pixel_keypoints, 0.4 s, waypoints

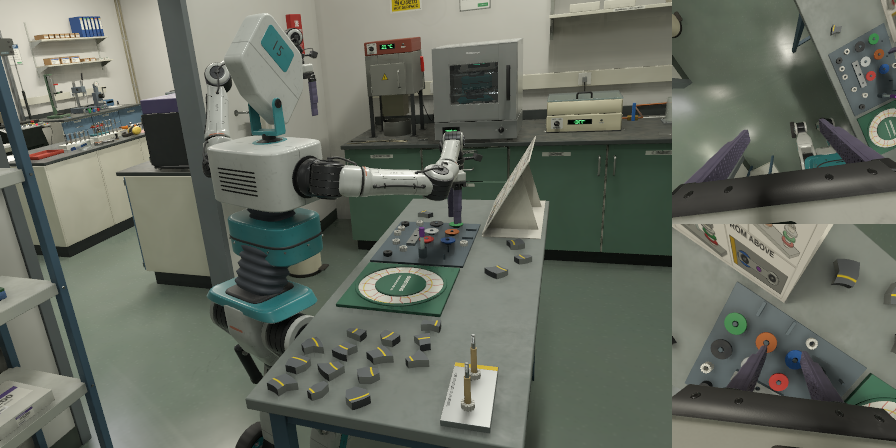R 402 -25 1830, 9 94 32, 5 32 -95, 62. L -127 -409 1975, 10 94 33, 73 15 -66, 128. Base. Camera 1519, -10 -94 -32

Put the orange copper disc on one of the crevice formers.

R613444526612488525617499526 L461282500479332500451331500 B500500500
